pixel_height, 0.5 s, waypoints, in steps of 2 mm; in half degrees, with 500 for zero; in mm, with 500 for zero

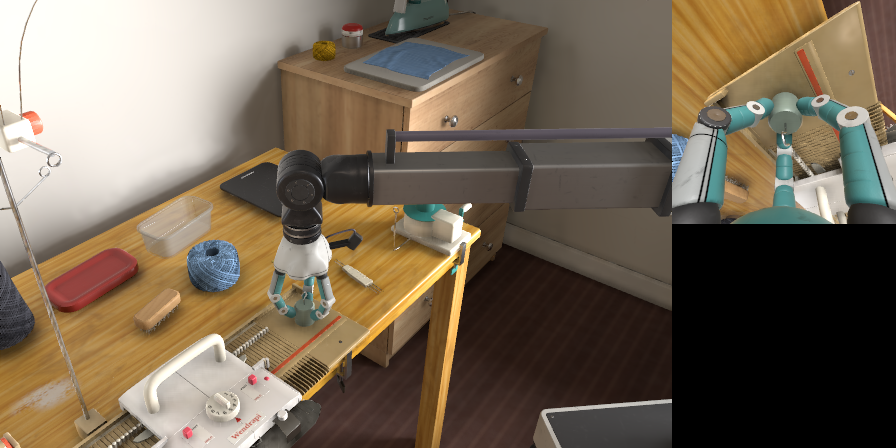R -52 684 772, 0 100 0, -16 0 -99, 28, tips 0 -20 146, 20 12 146, -20 12 146. Camera 1504, 0 56 83, 100 0 0

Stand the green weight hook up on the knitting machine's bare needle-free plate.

R304306409500500500502t500499500i501500501m499500501
